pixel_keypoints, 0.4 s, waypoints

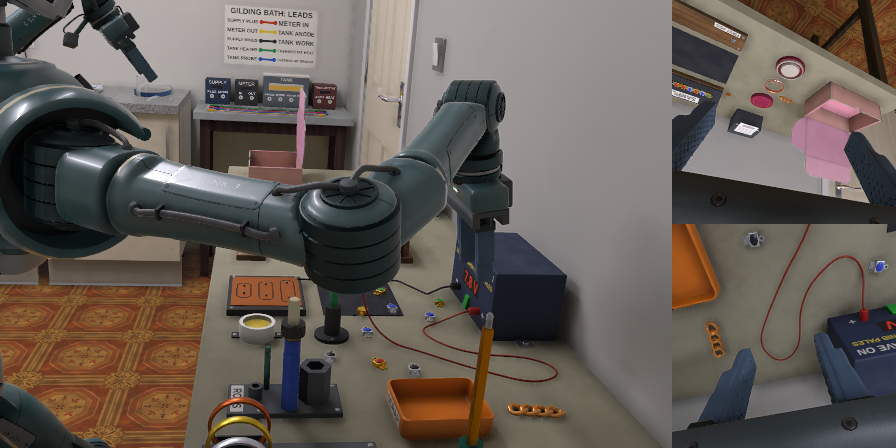R 183 51 869, 9 92 38, -17 -37 92, 51. L -399 -319 1379, 48 71 51, -42 -33 85, 110. Base. Camera 454, 6 -95 -30

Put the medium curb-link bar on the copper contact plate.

R715592432707751416692707426 L272197500 B500500500
